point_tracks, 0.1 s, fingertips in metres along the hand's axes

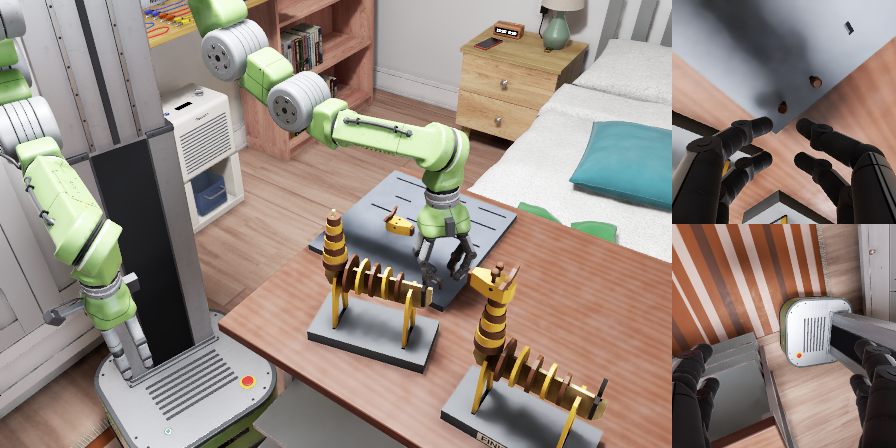R -373 190 1008, -12 66 74, -62 -64 47, 126, tips 18 -74 147, 18 74 147, -18 74 147, -18 -74 147. L 208 89 1132, 11 86 49, 98 -16 7, 21, tips 19 18 146, 18 -18 147, -18 -19 146, -18 18 146. Base. Camera 855, -3 -79 -62
0: (104.2, 294.4, 0.919)
1: (136.0, 366.4, 0.974)
2: (98.1, 304.4, 1.042)
3 thumb: (0.018, -0.074, 0.147)
4 index: (0.018, 0.074, 0.147)
5 middle: (-0.018, 0.074, 0.147)
6 ring: (-0.018, -0.074, 0.147)
10: (442.1, 215.1, 1.074)
11: (453.8, 267.8, 1.134)
12: (433.2, 271.4, 1.131)
13 thumb: (0.019, 0.018, 0.146)
14 index: (0.018, -0.018, 0.147)
15 middle: (-0.018, -0.019, 0.146)
16 ring: (-0.018, 0.018, 0.146)
base: (0.000, 0.000, 0.000)

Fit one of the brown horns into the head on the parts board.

0: (104.1, 294.5, 0.919)
1: (136.0, 366.5, 0.974)
2: (98.0, 304.5, 1.042)
6 ring: (-0.018, -0.073, 0.147)
10: (441.9, 218.8, 1.079)
11: (453.6, 271.1, 1.139)
12: (433.0, 274.7, 1.136)
15 middle: (-0.018, -0.018, 0.147)
